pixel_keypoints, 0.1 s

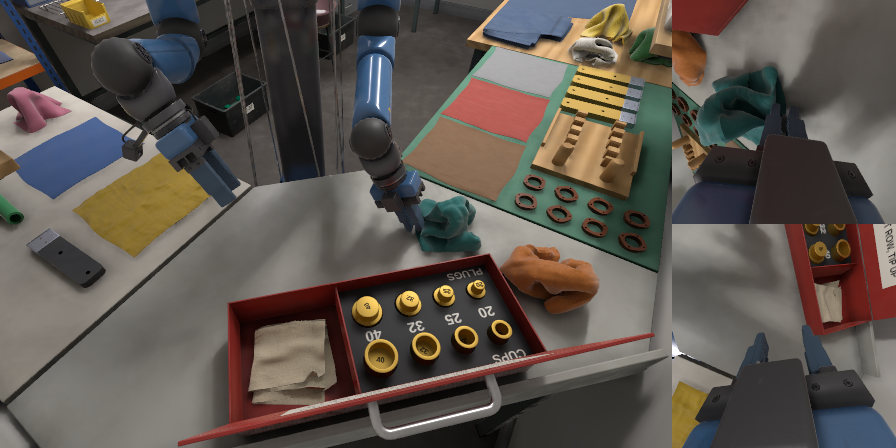R -183 -57 604, 52 73 45, 11 47 -88, 50. L 170 -2 781, 48 70 54, -79 7 61, 13. Base. Camera 625, -2 -64 -77

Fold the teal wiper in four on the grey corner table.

R341358500 L556436499573499496584498502 B500500500
